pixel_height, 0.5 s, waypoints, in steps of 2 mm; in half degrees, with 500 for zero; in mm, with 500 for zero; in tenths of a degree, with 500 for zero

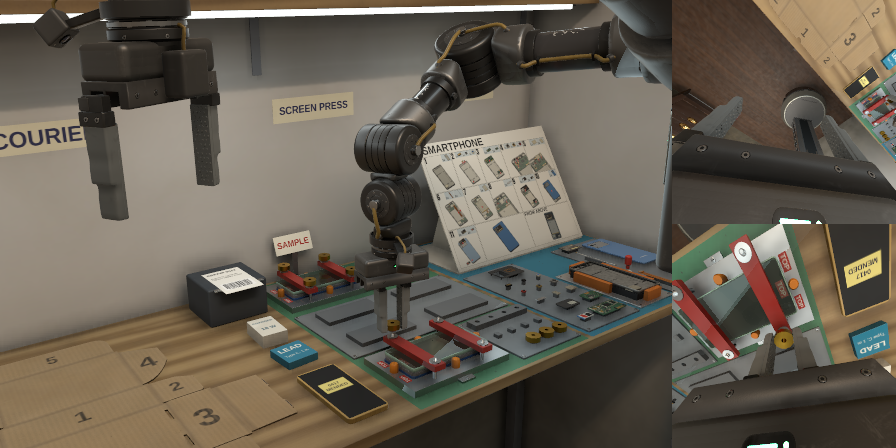R 78 474 1003, 0 100 0, -92 0 -38, 25. L -150 133 560, 0 100 0, 44 0 90, 110. Base. Camera 1391, -1 29 96, 100 3 0

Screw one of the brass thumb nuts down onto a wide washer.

R391324456500500500494 B500500500
